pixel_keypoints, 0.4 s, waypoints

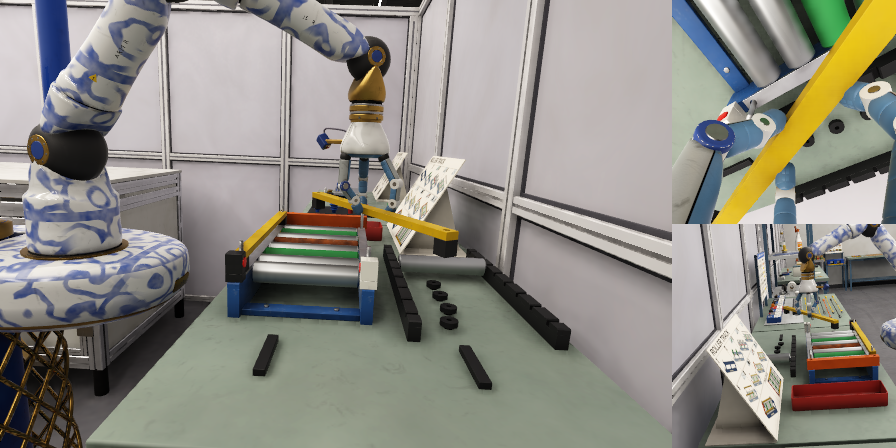R 48 -31 730, -3 98 19, 89 -6 45, 56, tips 0 -7 146, 44 26 147, -43 27 147. Base. Camera 286, 4 -98 -19

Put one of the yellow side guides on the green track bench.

R529368275515497263537490300t500511494i499491500m501492500
